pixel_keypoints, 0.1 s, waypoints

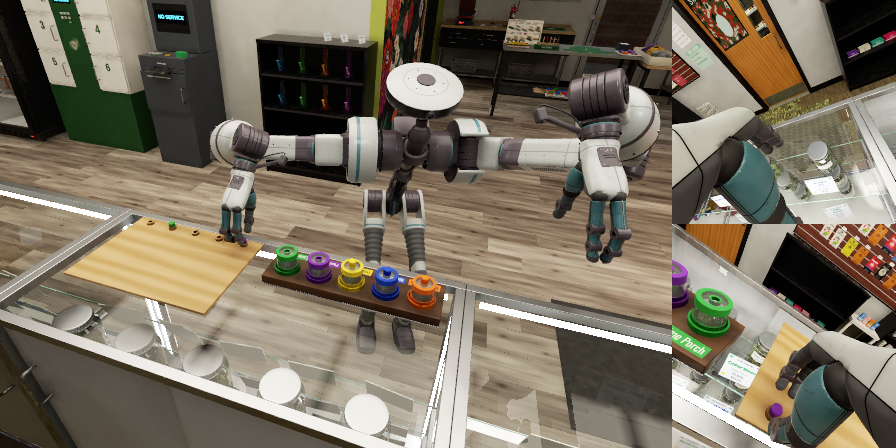R -261 23 1113, -4 86 51, -33 47 -82, 37, tips 22 29 153, 34 88 154, 9 87 154. L 460 12 762, -2 84 54, -1 -54 84, 119, tips 21 14 152, 30 -130 154, 6 -130 154. Base. Camera 678, 2 -84 -54

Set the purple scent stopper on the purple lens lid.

R403461508411513503403524512t500506500i500493500m500492500 L763423499 B500500500
